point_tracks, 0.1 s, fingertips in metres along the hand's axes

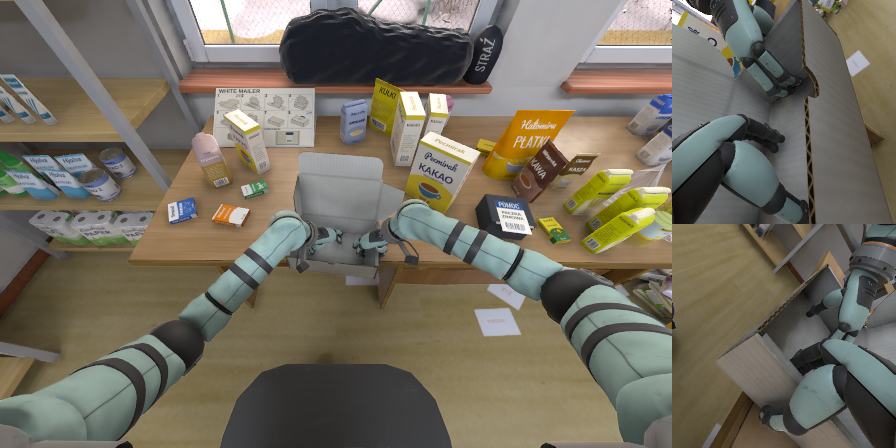R 101 86 706, 14 52 84, -98 -6 20, 33, tips 13 19 104, 17 63 105, 3 67 105. L -31 68 729, -8 46 89, -88 39 -28, 78, tips 10 6 104, 17 -87 105, 3 -83 105. Base. Head 0 48. Camera 1397, 0 -60 -80
0: (369.5, 232.7, 0.605)
1: (380.0, 254.2, 0.701)
2: (361.1, 252.6, 0.712)
3 thumb: (0.013, 0.019, 0.104)
4 index: (0.017, 0.063, 0.105)
5 middle: (0.003, 0.067, 0.105)
10: (326.4, 228.4, 0.623)
11: (309.2, 253.4, 0.716)
12: (339.1, 239.6, 0.743)
13 thumb: (0.010, 0.006, 0.104)
14 index: (0.017, -0.087, 0.105)
15 middle: (0.003, -0.083, 0.105)
base: (0.000, 0.000, 0.000)
head: (0.002, 0.839)

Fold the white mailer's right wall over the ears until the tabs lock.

0: (368.8, 232.6, 0.608)
1: (379.8, 254.1, 0.702)
2: (363.0, 253.0, 0.713)
3 thumb: (0.013, 0.022, 0.104)
4 index: (0.017, 0.059, 0.105)
5 middle: (0.003, 0.065, 0.105)
10: (326.5, 230.2, 0.634)
11: (308.5, 255.3, 0.724)
12: (338.6, 241.6, 0.754)
13 thumb: (0.013, 0.008, 0.104)
14 index: (0.018, -0.087, 0.106)
15 middle: (0.003, -0.087, 0.106)
